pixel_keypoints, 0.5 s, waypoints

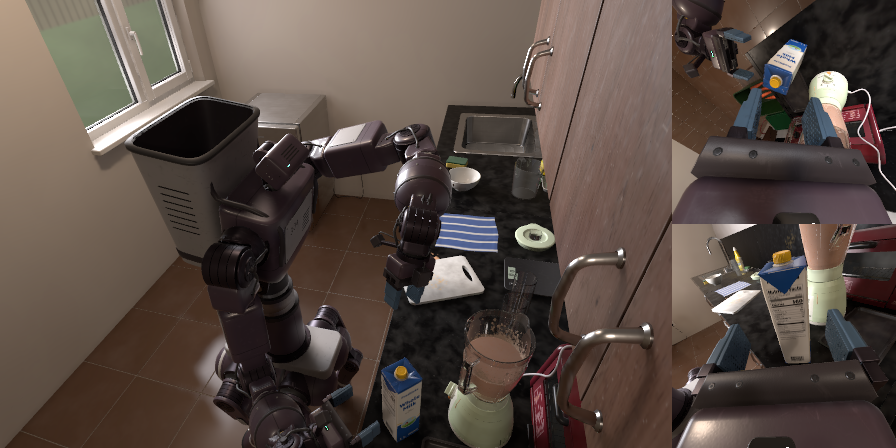R 54 414 917, 84 -40 37, 53 47 -71, 94. L 147 161 907, -13 90 41, 86 -10 51, 52. Camera 1054, -8 -80 -59

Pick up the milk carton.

R486835557519767549544829549 L566583503579634513550648538
